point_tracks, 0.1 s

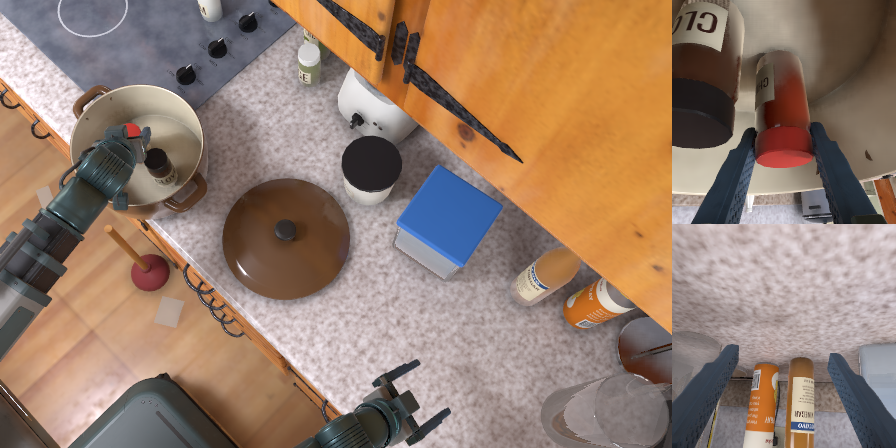R 152 274 1083, 59 -11 80, -52 -81 27, 80. L -385 -169 1230, -11 -38 92, -99 11 -8, 45. Camera 1209, 3 -32 -95
0: (388.9, 413.5, 0.987)
1: (443.7, 415.6, 1.070)
2: (410.3, 362.4, 1.096)
10: (118.2, 150.5, 1.120)
11: (113.0, 134.7, 1.228)
12: (147.9, 131.3, 1.233)

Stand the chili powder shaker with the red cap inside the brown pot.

0: (388.8, 413.6, 0.987)
1: (443.7, 415.6, 1.070)
2: (410.2, 362.4, 1.096)
10: (118.2, 150.8, 1.120)
11: (108.8, 135.2, 1.227)
12: (151.9, 131.0, 1.233)
